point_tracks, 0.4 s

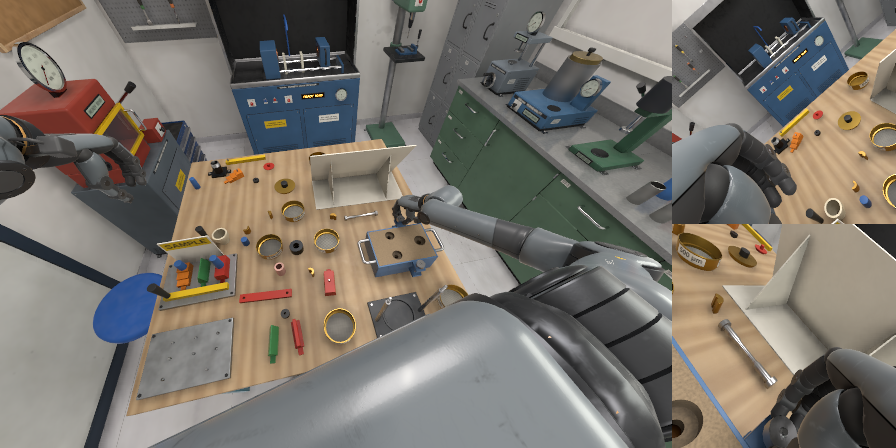R 251 -21 862, -2 59 81, -51 -70 50, 20, tips 16 28 123, 25 66 125, 6 64 124, -13 40 59. L -389 -70 422, 0 58 81, 13 81 -58, 26, tips 16 -25 124, 25 -68 124, 6 -68 125, -13 -40 67. Base. Head -22 54. Camera 1647, 0 -59 -81
0: (409.0, 196.2, 0.765)
1: (403.7, 221.2, 0.852)
2: (396.8, 214.0, 0.872)
3: (0.016, 0.028, 0.123)
4: (0.025, 0.066, 0.125)
5: (0.006, 0.064, 0.124)
6: (-0.013, 0.040, 0.059)
10: (66.5, 126.7, 0.324)
11: (123.6, 195.0, 0.409)
12: (133.4, 177.5, 0.435)
13: (0.016, -0.025, 0.124)
14: (0.025, -0.068, 0.124)
15: (0.006, -0.068, 0.125)
16: (-0.013, -0.040, 0.067)
base: (0.000, 0.000, 0.000)
head: (-0.390, 0.944)

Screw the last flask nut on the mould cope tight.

0: (409.5, 196.3, 0.763)
1: (400.9, 220.1, 0.854)
2: (400.6, 214.9, 0.868)
3: (0.020, 0.042, 0.119)
4: (0.024, 0.057, 0.122)
5: (0.006, 0.058, 0.121)
6: (-0.013, 0.041, 0.058)
10: (65.9, 127.1, 0.323)
11: (123.3, 195.5, 0.408)
12: (133.1, 177.8, 0.434)
13: (0.017, -0.025, 0.124)
base: (0.000, 0.000, 0.001)
